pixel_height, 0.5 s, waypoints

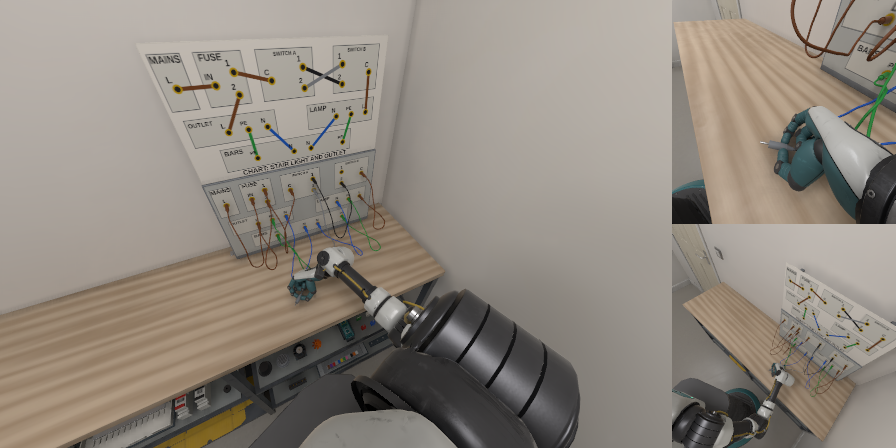R -132 734 399, -24 84 -48, -89 1 46, 0, tips 17 35 106, 20 56 108, 7 44 63, -10 42 56, -22 42 51. Base. Head -44 43. Camera 750, 0 68 73, 100 0 0

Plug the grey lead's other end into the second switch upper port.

R304286073502519482499t502509495i500492495m500500500r499501499l501499500 B500500500
